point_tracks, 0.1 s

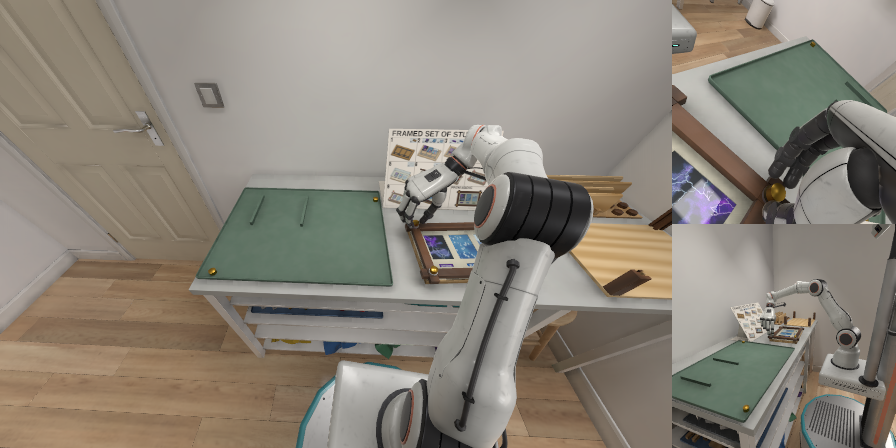R 277 -13 770, 0 71 71, -98 13 -13, 26, tips 21 43 176, 34 90 178, 9 90 178, -14 58 94, -30 55 85. Base. Camera 609, 0 -70 -71
0: (425.7, 191.0, 0.685)
1: (421.9, 218.4, 0.773)
2: (409.5, 220.1, 0.767)
3: (0.021, 0.043, 0.176)
4: (0.034, 0.090, 0.178)
5: (0.009, 0.090, 0.178)
6: (-0.014, 0.058, 0.094)
7: (-0.030, 0.055, 0.085)
base: (0.000, 0.000, 0.000)

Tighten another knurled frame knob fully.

0: (425.6, 190.8, 0.685)
1: (421.9, 218.4, 0.772)
2: (409.4, 220.1, 0.767)
6: (-0.014, 0.058, 0.093)
